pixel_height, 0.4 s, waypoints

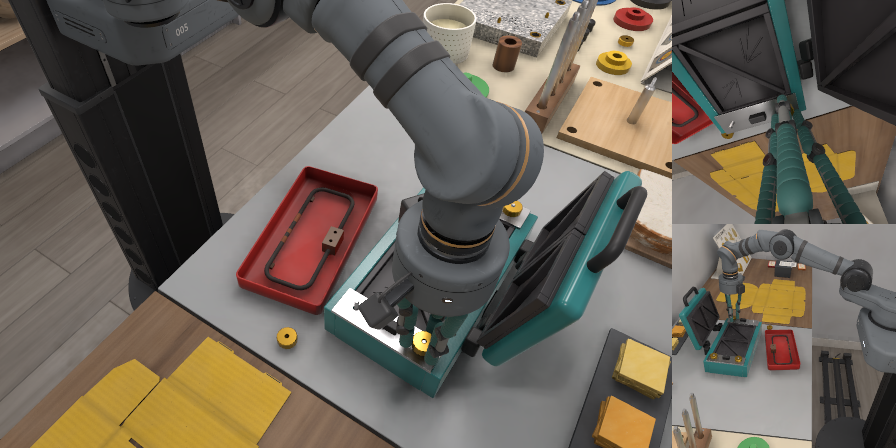R 108 558 291, 0 100 0, 99 0 -15, 25. Base. Camera 647, 1 77 64, 100 -1 0

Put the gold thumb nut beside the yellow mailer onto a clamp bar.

R423340087501608500491 B500500500
